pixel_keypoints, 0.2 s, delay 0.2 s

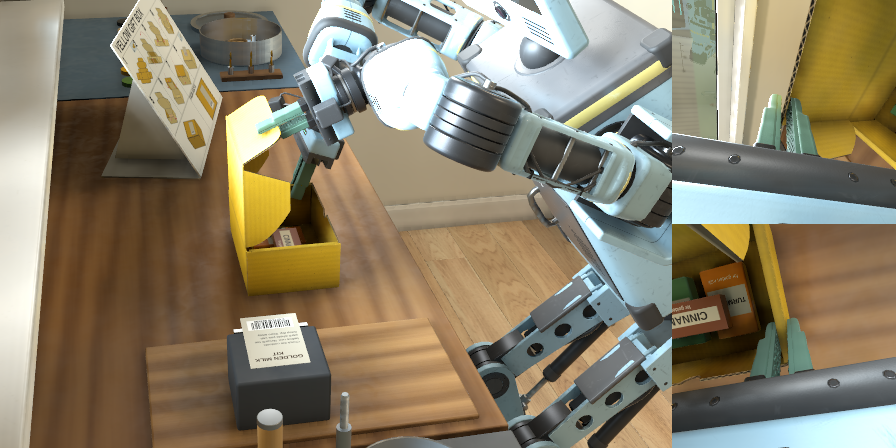R -68 -60 1672, -36 85 39, -22 -48 85, 9. L -105 -139 1447, -90 43 1, 37 77 52, 8. Base. Camera 823, 2 -88 -48

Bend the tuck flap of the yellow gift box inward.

R483362502462458504459449501 L492344510419389503413361501 B500500500
